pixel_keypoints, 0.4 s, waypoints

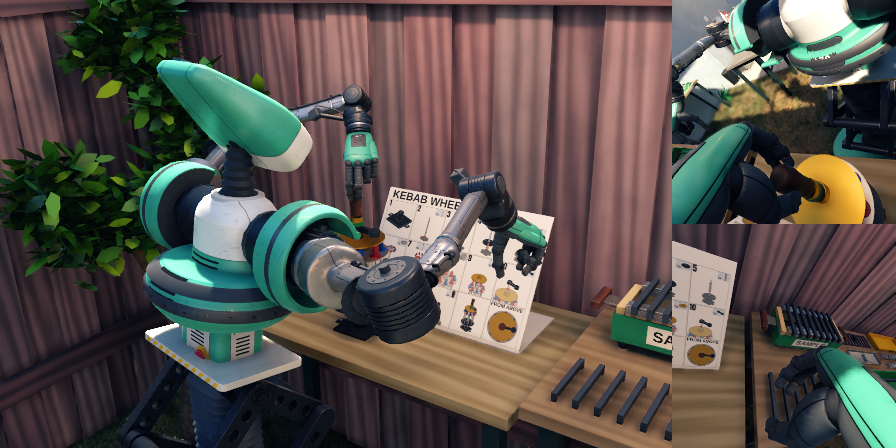R 333 85 1375, -3 87 50, 92 -17 34, 34, tips 15 22 124, 24 71 126, 6 71 126, -10 40 66, -22 39 59. L 43 -72 1678, 5 94 35, 2 -35 94, 26, tips 15 -25 124, 24 -66 125, 6 -67 125, -10 -43 56, -22 -42 51. Base. Camera 888, -5 -93 -36

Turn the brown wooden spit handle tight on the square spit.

R683483500663569501685562499t500501500r500500500l501501499 L516376499515446502520457498t500501500i500499500m500499500r500501500l501501501 B500500500
